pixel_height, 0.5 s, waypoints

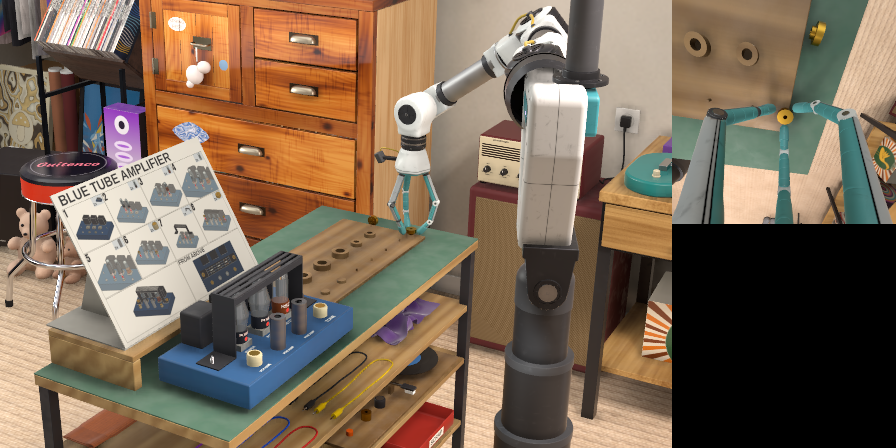R 184 968 2433, -1 100 0, 78 1 63, 32, tips 0 -21 199, 19 11 199, -21 12 200. Base. Camera 992, 0 37 93, 100 -1 0

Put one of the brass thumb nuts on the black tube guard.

R410227023500500500501t500498501i501500500m500500500 B500500500
